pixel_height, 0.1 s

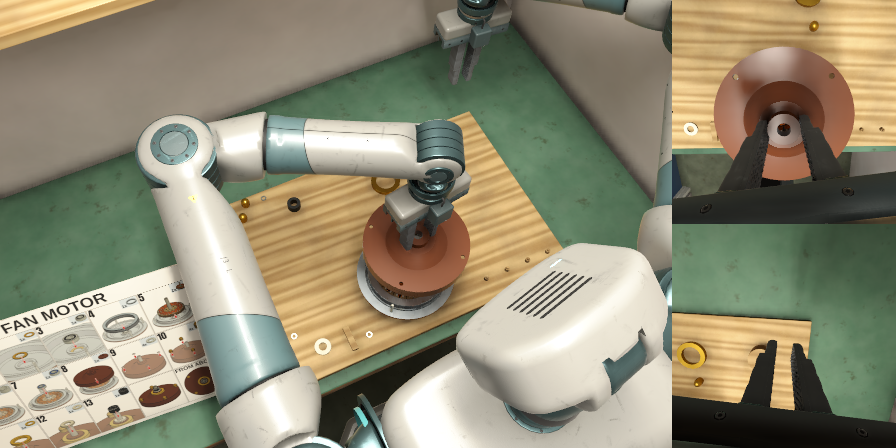R 227 951 822, 0 100 0, 95 0 33, 19. L 117 935 455, 0 100 1, 85 0 52, 39. Base. Camera 1128, -2 89 45, 100 3 0

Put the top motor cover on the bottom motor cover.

R459074177 L409246160499499500490 B500500500
